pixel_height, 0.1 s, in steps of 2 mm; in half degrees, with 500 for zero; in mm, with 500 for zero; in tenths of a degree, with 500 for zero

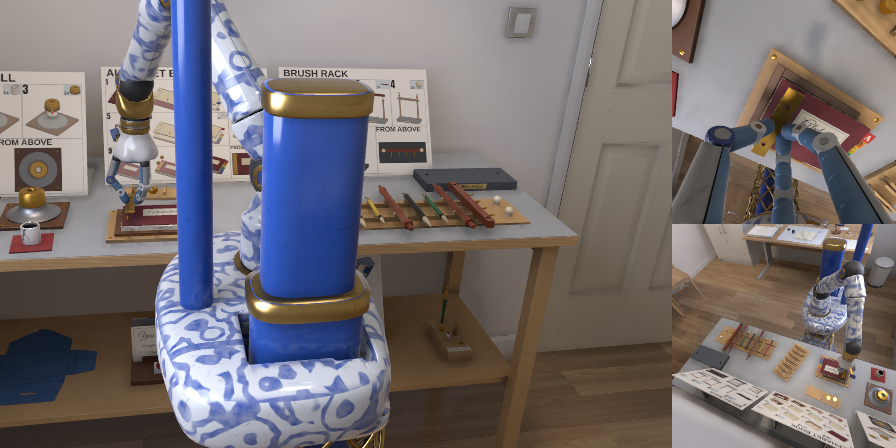R -394 606 1426, -4 100 0, 98 4 21, 6, tips 0 -21 146, 5 2 147, -6 2 146. Base. Camera 1476, 3 41 91, 100 -6 0

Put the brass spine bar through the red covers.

R133200431500499501501t500512495i483491488m515492490 B500500500
